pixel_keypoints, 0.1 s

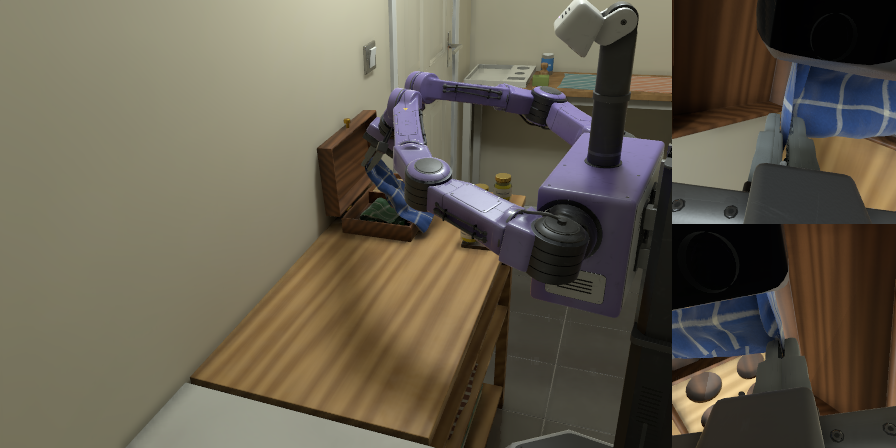R 127 -208 1814, -47 70 53, -81 -59 7, 3. L 88 -162 1731, -37 59 71, 81 59 -6, 9. Base. Camera 1642, -7 -89 -45

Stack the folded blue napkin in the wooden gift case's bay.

R562343507541394507536390507 L547368508529416508523410507 B500500500
